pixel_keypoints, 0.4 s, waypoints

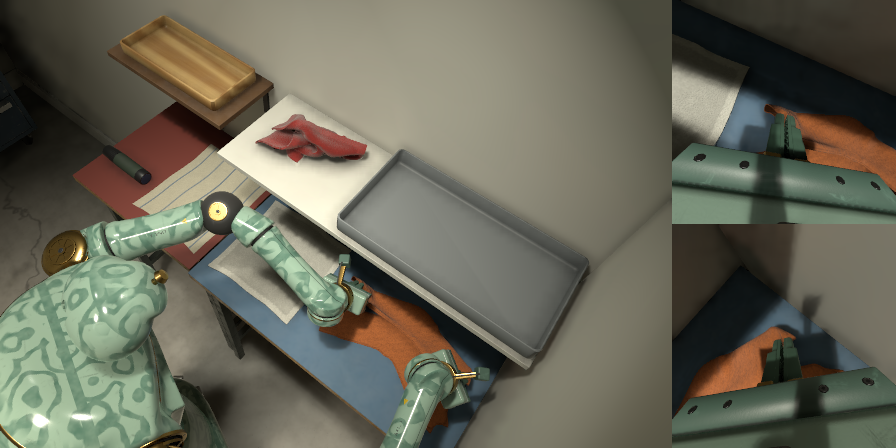R 283 349 1109, 51 26 82, 28 85 -44, 2. L 53 155 1220, 35 -6 93, 86 41 -30, 3. Base. Camera 1960, 5 -54 -84

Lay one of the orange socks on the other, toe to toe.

R591761496609750495612761498 L489633493508620497502617495 B500500500
